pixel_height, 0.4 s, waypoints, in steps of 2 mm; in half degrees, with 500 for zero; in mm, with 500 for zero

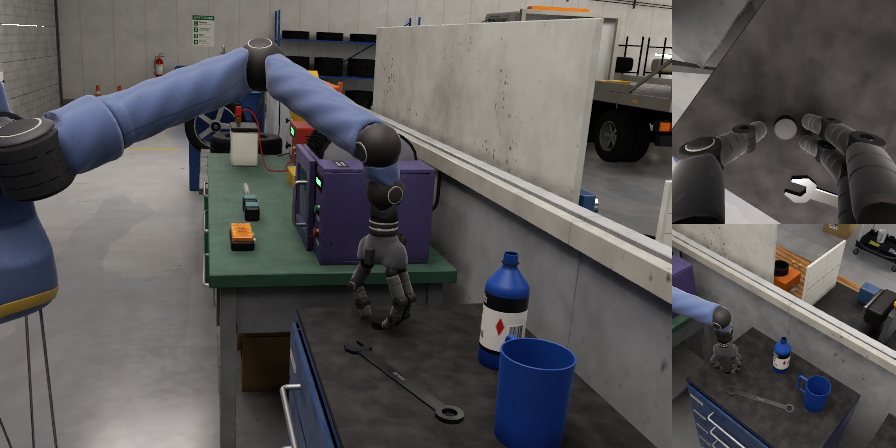R 114 549 1346, 1 100 0, 76 -1 -65, 44, tips 0 -34 177, 15 32 178, -15 32 178. Camera 1477, 1 26 97, 100 -4 0

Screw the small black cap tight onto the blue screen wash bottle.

R377318459500500501501t500500500i500500500m500500500
